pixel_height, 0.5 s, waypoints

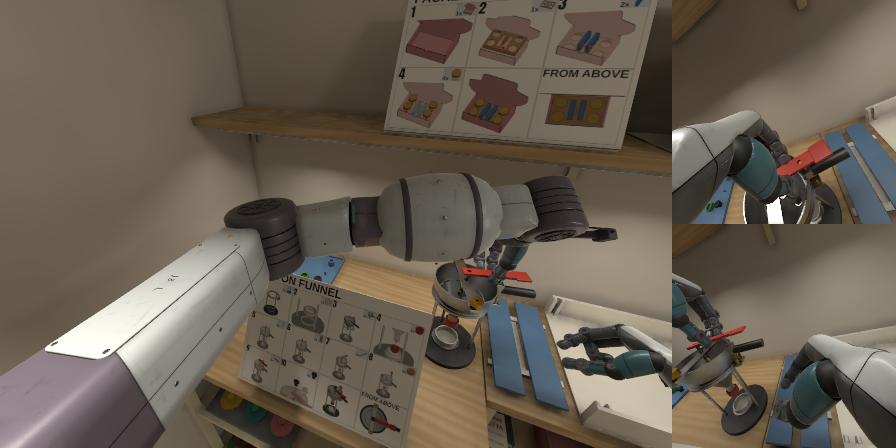R 492 520 329, -68 65 34, 46 0 89, 10, tips 21 37 153, 23 80 154, 8 54 93. L 363 415 469, 1 100 0, -15 0 -99, 18, tips 21 -39 153, 30 -77 154, 6 -78 155. Base. Camera 695, 0 52 85, 100 0 0

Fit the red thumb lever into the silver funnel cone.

R570353175500500500501t500500500i500500500m500500500 L489272272500501500486t501491498i501505499m500503499 B500500500
